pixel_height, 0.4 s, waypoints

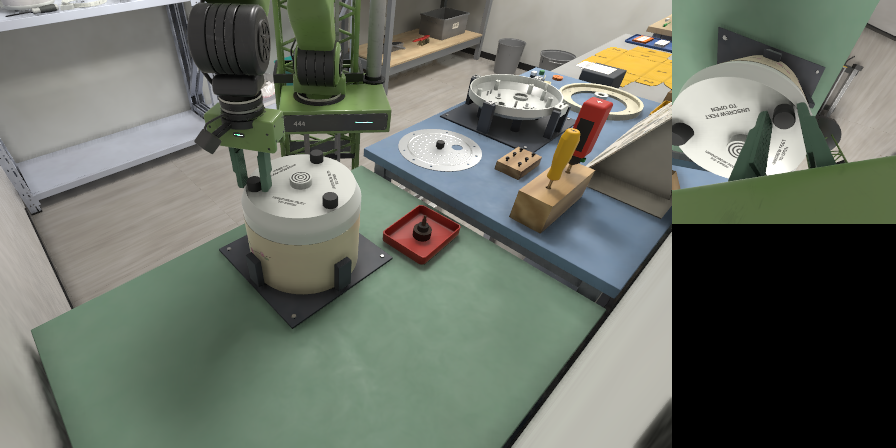R -139 407 566, 0 100 0, -96 0 27, 33. Base. Camera 585, 0 66 75, 100 0 0

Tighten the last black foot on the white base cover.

R254186178500426500500 B500500500
